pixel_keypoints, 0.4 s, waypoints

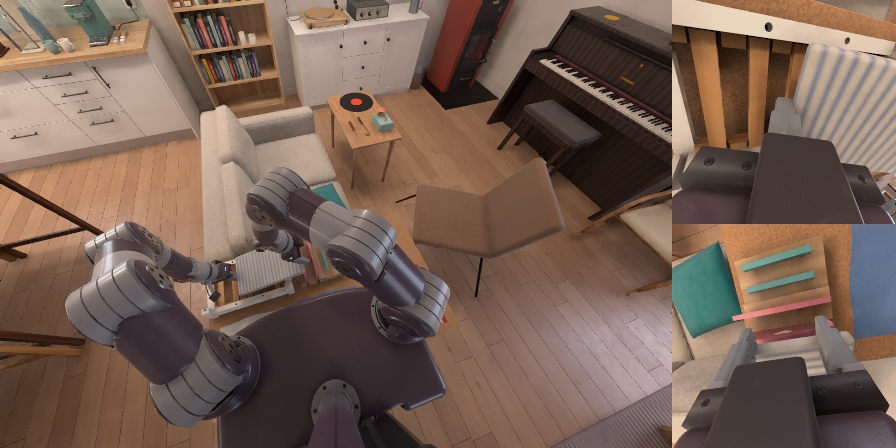R -124 98 849, 33 29 90, 29 88 -38, 72. L -393 206 900, 29 30 91, 91 -38 -17, 0. Base. Camera 966, 0 -52 -85

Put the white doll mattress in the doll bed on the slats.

R449528499462523498468554503 L377571499403574499399577499 B500509500
